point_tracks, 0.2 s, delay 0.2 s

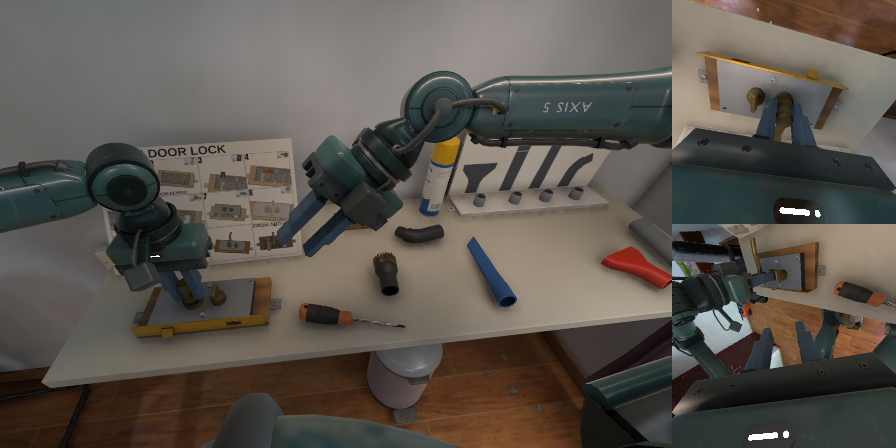R -45 19 356, -69 65 33, 68 42 60, 32. L -234 106 452, 0 76 65, -99 8 -8, 20. Base. Head -14 41. Camera 440, 0 -75 -66
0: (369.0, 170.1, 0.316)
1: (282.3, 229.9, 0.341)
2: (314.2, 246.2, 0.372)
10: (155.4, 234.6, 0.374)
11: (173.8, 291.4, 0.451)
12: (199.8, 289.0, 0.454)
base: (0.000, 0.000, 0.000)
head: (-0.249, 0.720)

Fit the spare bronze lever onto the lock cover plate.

0: (368.6, 170.2, 0.317)
1: (282.1, 229.9, 0.341)
2: (314.0, 246.2, 0.372)
10: (160.7, 246.7, 0.386)
11: (184.0, 299.5, 0.464)
12: (196.8, 298.3, 0.465)
